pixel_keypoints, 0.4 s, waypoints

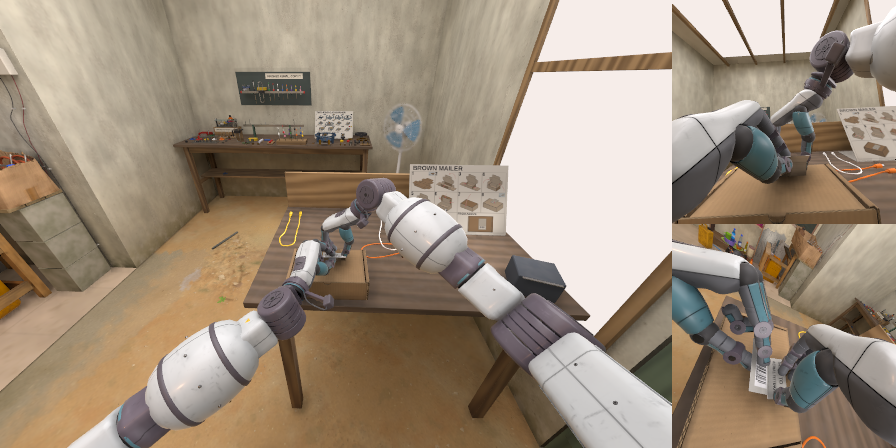R 7 89 807, 5 83 55, -90 -20 39, 23, tips 21 36 154, 29 79 154, 6 80 155. L -17 99 734, 48 10 87, 21 95 -23, 0, tips 22 -48 152, 25 -66 155, 9 -56 78. Base. Head 0 31. Camera 1414, 0 -85 -52

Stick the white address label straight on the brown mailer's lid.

R499496504508544501494538506t500500500i501504501m500500500 L471526526494551504492535520t500516501i498485500m500501508 B500500500
